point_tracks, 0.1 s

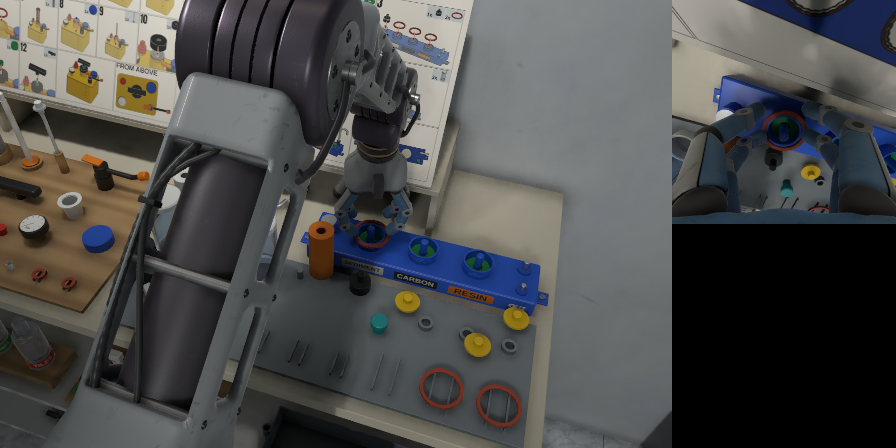R 57 -8 956, -2 66 75, 100 -2 4, 40, tips 18 -28 147, 18 28 147, -18 30 147, -18 -30 147. Camera 748, 2 -70 -72
0: (374.9, 164.1, 0.866)
1: (351.4, 218.4, 0.955)
2: (388.4, 217.9, 0.957)
3: (0.018, -0.028, 0.147)
4: (0.018, 0.028, 0.147)
5: (-0.018, 0.030, 0.147)
6: (-0.018, -0.030, 0.147)

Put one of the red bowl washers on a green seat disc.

0: (374.7, 166.8, 0.870)
1: (351.2, 220.6, 0.959)
2: (388.2, 220.1, 0.961)
3: (0.018, -0.029, 0.147)
5: (-0.018, 0.010, 0.140)
6: (-0.018, -0.010, 0.140)
